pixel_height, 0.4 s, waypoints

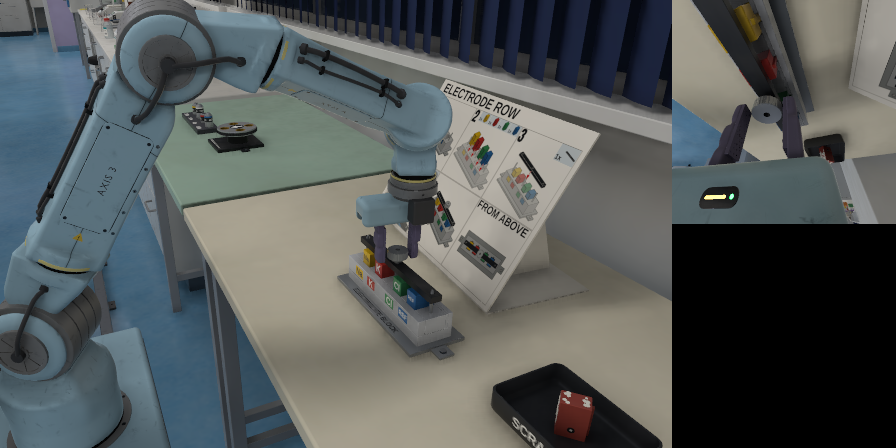R 105 386 733, 0 100 0, 96 0 29, 39. Base. Camera 484, 0 43 90, 100 1 0

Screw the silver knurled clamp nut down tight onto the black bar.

R400244098500396500500 B500500500
